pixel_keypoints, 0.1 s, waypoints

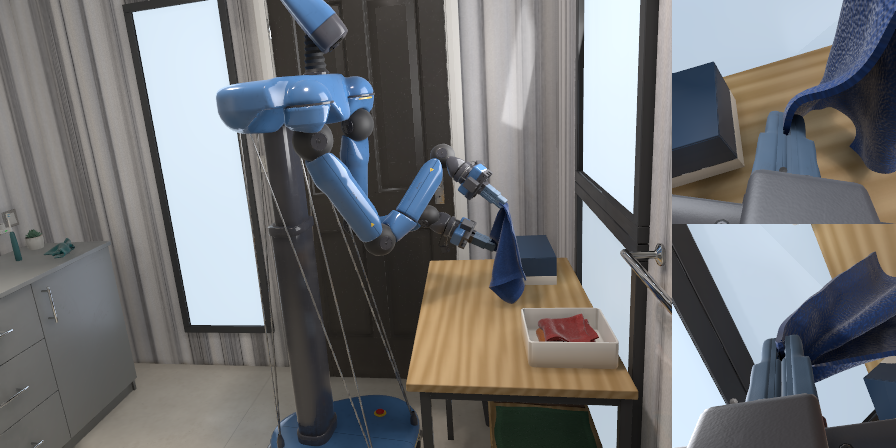R 482 -63 1573, 71 64 -29, -42 72 56, 4. L 498 69 1720, 87 42 -26, -47 56 -68, 3. Base. Camera 712, -11 -96 -25

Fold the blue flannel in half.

R629436482663471491659477488 L620495499651529500655518501 B500500500
